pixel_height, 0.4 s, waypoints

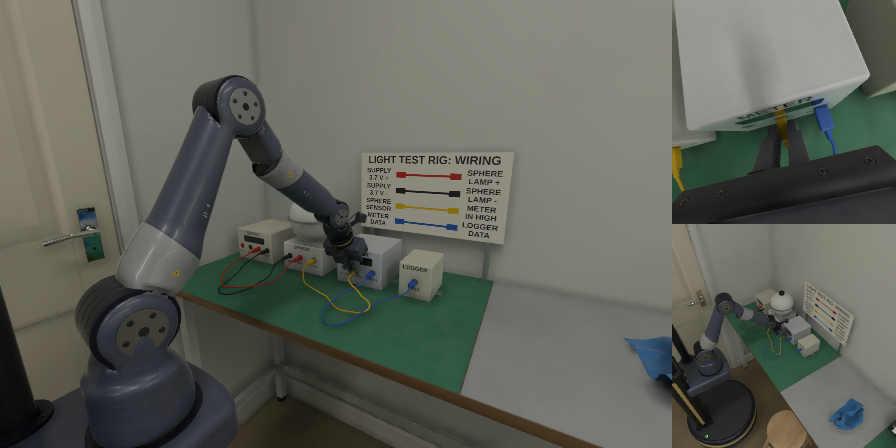R 46 352 858, 27 86 44, 85 0 -52, 12. Base. Camera 412, 0 24 97, 100 2 0

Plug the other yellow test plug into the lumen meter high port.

R353268060499500501513 B500500500
